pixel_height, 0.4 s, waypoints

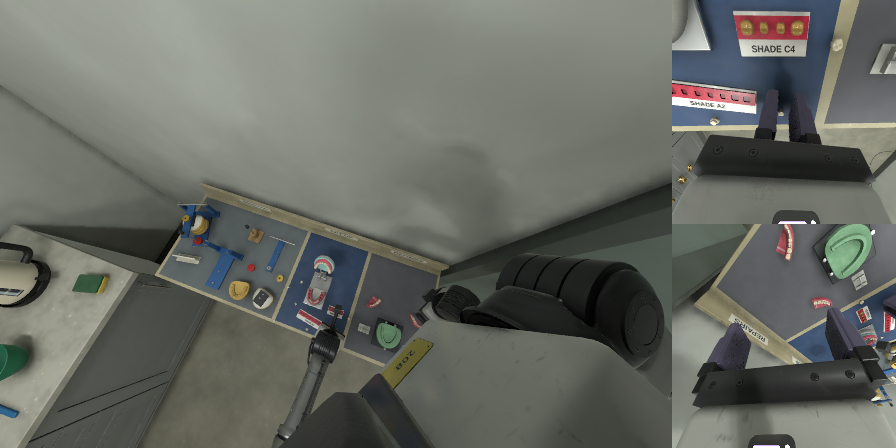R 289 739 6, 0 100 0, -76 0 -65, 94. L -16 938 -80, 9 98 15, 87 0 -49, 17. Base. Camera 961, 0 94 35, 100 0 0

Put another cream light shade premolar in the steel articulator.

R428305223 L331330018500500500483 B500500500
